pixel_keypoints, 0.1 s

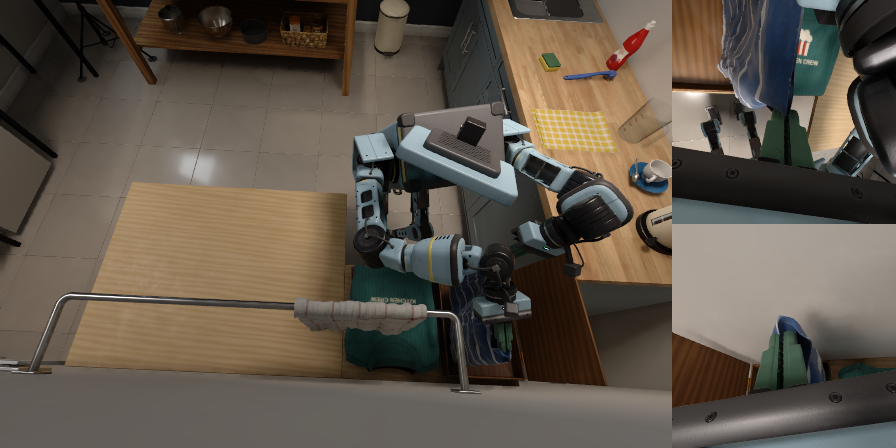R 397 287 731, 17 97 17, -99 16 3, 2. L 421 83 783, -45 46 77, -89 -28 -35, 3. Base. Camera 1131, 4 -42 -91

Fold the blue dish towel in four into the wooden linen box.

R662613509670680511663681511 L710518510663548511667550508 B500500500
